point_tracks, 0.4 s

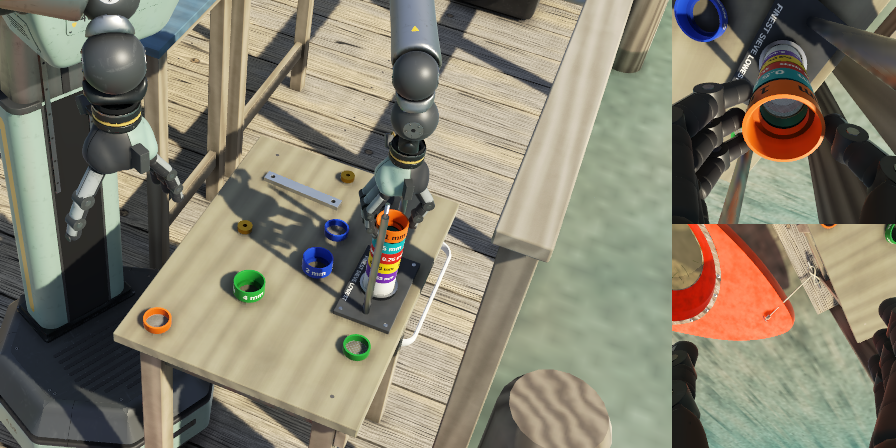R -286 -25 1276, -11 71 70, 72 -42 55, 126, tips 0 -75 145, 23 74 147, 0 74 147, -23 74 147. L 100 -5 1680, -11 71 70, 98 -2 18, 55, tips 0 37 145, 23 -31 146, 0 -36 147, -23 -32 147. Base. Camera 1334, 11 -71 -70
0: (117.2, 135.0, 1.192)
1: (73.7, 227.7, 1.235)
2: (165.8, 182.5, 1.316)
3: (0.000, -0.075, 0.145)
4: (0.023, 0.074, 0.147)
5: (0.000, 0.074, 0.147)
6: (-0.023, 0.074, 0.147)
10: (402.4, 169.1, 1.596)
11: (412.2, 219.7, 1.686)
12: (370.9, 220.5, 1.673)
13: (0.000, 0.037, 0.145)
14: (0.023, -0.031, 0.146)
15: (0.000, -0.036, 0.147)
16: (-0.023, -0.032, 0.147)
base: (0.000, 0.000, 0.000)

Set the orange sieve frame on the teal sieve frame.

0: (117.0, 134.9, 1.192)
1: (73.5, 227.5, 1.235)
2: (165.7, 182.4, 1.316)
10: (401.7, 171.0, 1.599)
11: (407.3, 221.5, 1.688)
12: (374.4, 222.2, 1.677)
13: (0.000, 0.035, 0.145)
15: (0.000, -0.032, 0.147)
